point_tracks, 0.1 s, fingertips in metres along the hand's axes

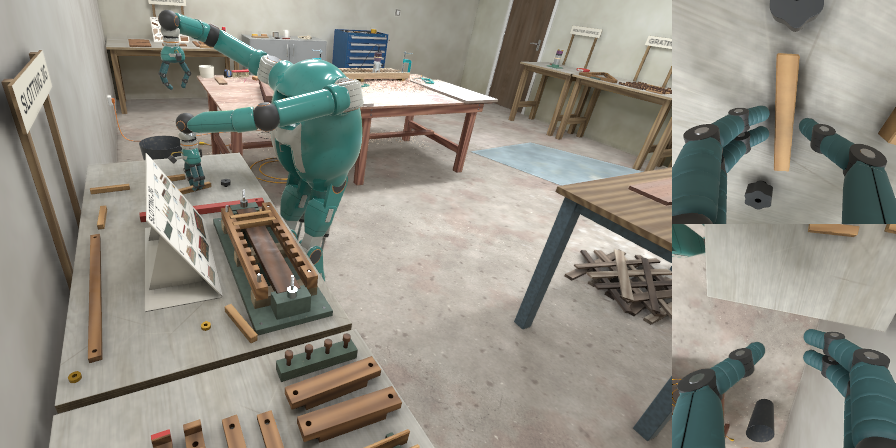R -647 -565 1645, -7 86 50, -78 27 -57, 38, tips 0 -28 145, 12 27 147, -12 27 147. L -540 -152 1547, -5 87 49, -68 -39 62, 29, tips 0 24 145, 12 -22 146, -12 -22 146. Base. Camera 721, 8 -86 -51
0: (171.6, 52.0, 1.585)
1: (182.5, 83.3, 1.661)
2: (168.3, 84.3, 1.628)
3 thumb: (0.000, -0.028, 0.145)
4 index: (0.012, 0.027, 0.147)
5 middle: (-0.012, 0.027, 0.147)
10: (189.5, 153.1, 1.488)
11: (190.5, 181.1, 1.562)
12: (196.4, 185.3, 1.531)
13 thumb: (0.000, 0.024, 0.145)
14 index: (0.012, -0.022, 0.146)
15 middle: (-0.012, -0.022, 0.146)
base: (0.000, 0.000, 0.000)

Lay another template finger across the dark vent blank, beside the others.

0: (171.7, 52.0, 1.585)
1: (182.5, 83.2, 1.661)
2: (168.3, 84.2, 1.628)
3 thumb: (0.000, -0.027, 0.145)
5 middle: (-0.012, 0.028, 0.147)
10: (189.7, 154.7, 1.491)
11: (191.1, 182.8, 1.563)
12: (196.1, 186.4, 1.537)
13 thumb: (0.000, 0.020, 0.145)
14 index: (0.012, -0.019, 0.146)
15 middle: (-0.012, -0.018, 0.146)
